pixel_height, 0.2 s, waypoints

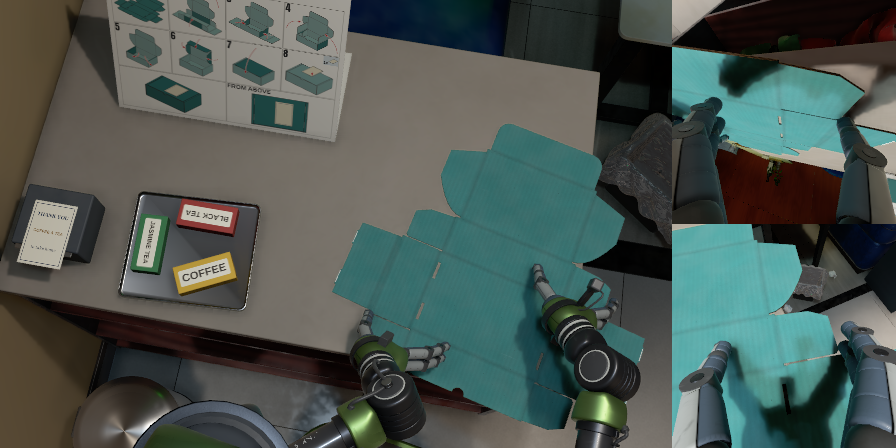R 423 1334 291, 34 75 57, 87 -1 -50, 122, tips 0 -70 147, 12 70 148, -12 69 148. L 121 1336 213, 40 80 45, -86 17 47, 126, tips 0 70 147, 12 -74 147, -12 -74 147. Base. Camera 1365, 0 96 29, 100 0 0

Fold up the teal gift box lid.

R587280049511477476459t500526504i500480504m500481504 L405333036505500500498t500497502 B500500500
